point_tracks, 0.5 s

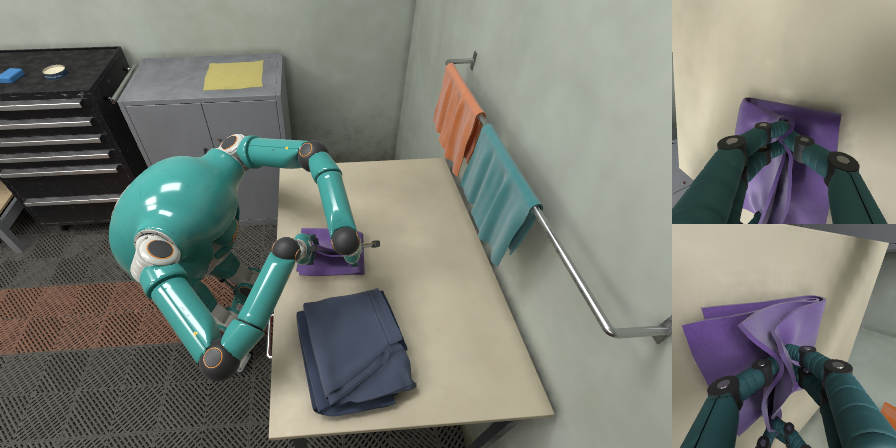R -73 76 1202, 24 3 97, -5 -100 4, 0, tips 0 -10 146, 12 7 148, -12 5 148. L 59 88 1190, 15 18 97, 6 98 -19, 0, tips 0 7 145, 12 -3 146, -12 -3 146. Base. Camera 1802, 0 -67 -74
0: (299.9, 248.3, 1.086)
1: (312.3, 250.1, 1.202)
2: (312.0, 243.8, 1.203)
3: (0.000, -0.010, 0.146)
4: (0.012, 0.007, 0.148)
5: (-0.012, 0.005, 0.148)
10: (349.6, 246.1, 1.074)
11: (354.0, 254.1, 1.188)
12: (353.6, 247.8, 1.192)
13: (0.000, 0.007, 0.145)
14: (0.012, -0.003, 0.146)
15: (-0.012, -0.003, 0.146)
base: (0.000, 0.000, 0.000)

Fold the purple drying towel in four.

0: (300.0, 263.6, 1.091)
1: (312.9, 260.4, 1.207)
2: (312.5, 254.2, 1.206)
3: (0.000, 0.016, 0.131)
4: (0.012, -0.014, 0.137)
5: (-0.012, -0.016, 0.136)
10: (349.5, 261.9, 1.078)
11: (354.6, 266.1, 1.194)
12: (354.1, 259.7, 1.196)
13: (0.000, -0.014, 0.132)
14: (0.012, 0.014, 0.137)
15: (-0.012, 0.013, 0.138)
